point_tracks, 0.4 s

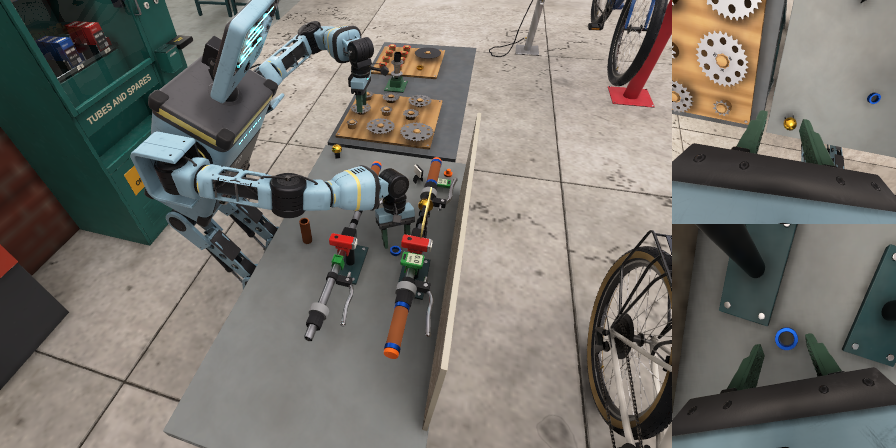R 191 56 1244, 13 84 52, -97 20 -10, 59. L 98 -450 1489, 7 70 71, -30 70 -65, 46. Base. Camera 987, -6 -69 -72
0: (393.6, 208.1, 1.181)
1: (407.2, 238.2, 1.248)
2: (383.4, 243.4, 1.240)
10: (360.1, 73.8, 1.404)
11: (358.4, 108.8, 1.468)
12: (362.9, 100.1, 1.511)
base: (0.000, 0.000, 0.000)

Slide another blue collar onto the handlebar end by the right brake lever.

0: (392.8, 215.5, 1.194)
1: (406.4, 244.9, 1.260)
2: (382.8, 250.1, 1.253)
